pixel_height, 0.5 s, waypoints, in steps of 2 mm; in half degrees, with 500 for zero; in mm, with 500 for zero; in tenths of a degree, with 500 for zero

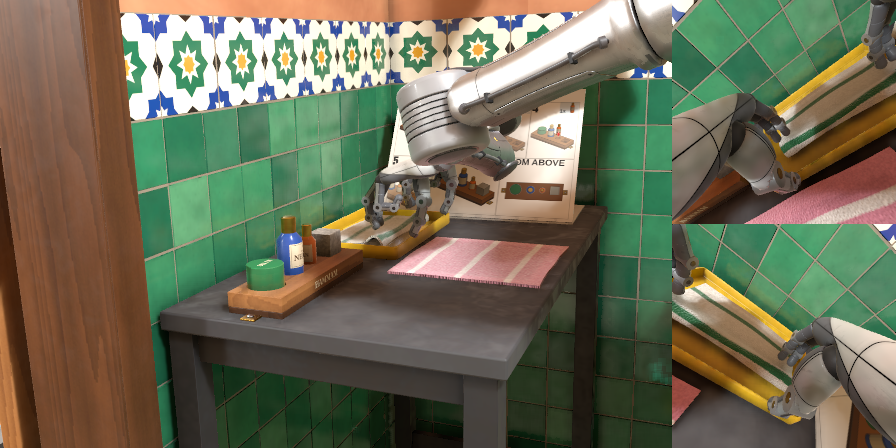R 174 314 1547, -15 99 7, -89 -17 43, 55, tips 13 15 134, 26 86 136, 7 86 135, -11 43 71. L 98 314 1370, -15 99 8, 89 16 -43, 55, tips 13 -15 134, 26 -87 135, 7 -86 136, -11 -44 71. Base. Camera 1186, -1 22 98, 100 4 0

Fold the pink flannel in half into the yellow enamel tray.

R480211440494500486499t500500500i500500500m500501500r500500500 L447234440492502487501t500500500i500499500m500500500r500500500 B500500500
